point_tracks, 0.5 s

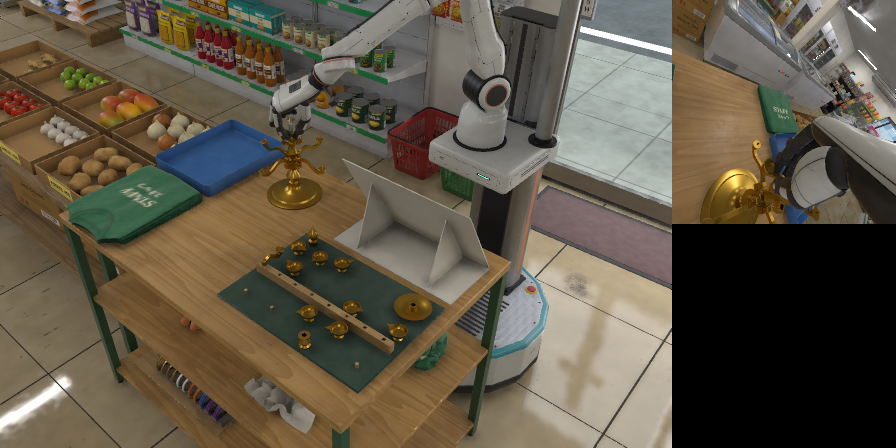R -134 -269 1951, -3 63 77, -100 1 -5, 2, tips 21 54 176, 34 77 178, 9 78 178, -14 61 79, -31 59 72. Base. Camera 2041, -1 -79 -61
0: (289.4, 102.4, 1.858)
1: (294.1, 133.5, 1.951)
2: (286.7, 133.5, 1.950)
3: (0.021, 0.054, 0.176)
4: (0.034, 0.077, 0.178)
5: (0.009, 0.078, 0.178)
6: (-0.014, 0.061, 0.079)
7: (-0.031, 0.059, 0.072)
base: (0.000, 0.000, 0.000)

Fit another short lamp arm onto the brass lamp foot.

0: (288.9, 103.1, 1.861)
1: (293.2, 134.5, 1.953)
2: (286.6, 134.6, 1.952)
3: (0.023, 0.078, 0.167)
4: (0.030, 0.064, 0.173)
5: (0.008, 0.066, 0.172)
6: (-0.014, 0.062, 0.079)
